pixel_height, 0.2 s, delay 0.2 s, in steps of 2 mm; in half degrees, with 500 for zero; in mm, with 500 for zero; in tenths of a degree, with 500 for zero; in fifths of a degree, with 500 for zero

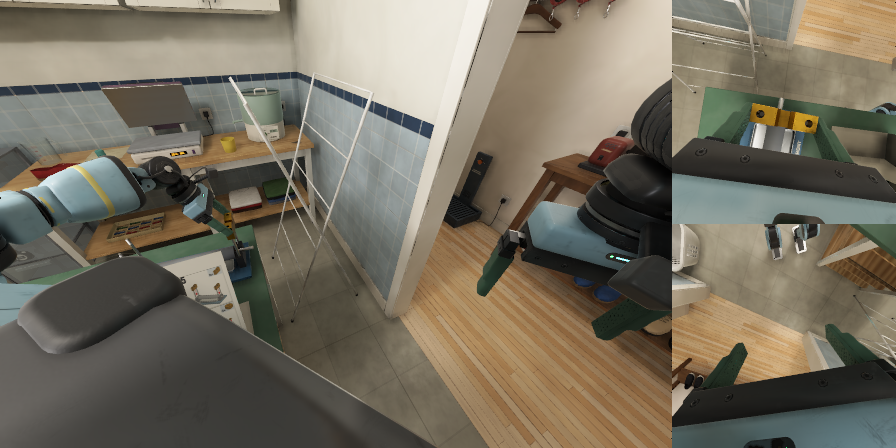R 247 247 145, 0 100 0, -89 0 45, 110. L -332 436 528, 46 87 17, 35 0 -94, 82. Base. Head 27 40. Camera 1441, 0 64 77, 100 0 0

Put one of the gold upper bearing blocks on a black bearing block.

R541304596 L227223500500499500488 B500500500
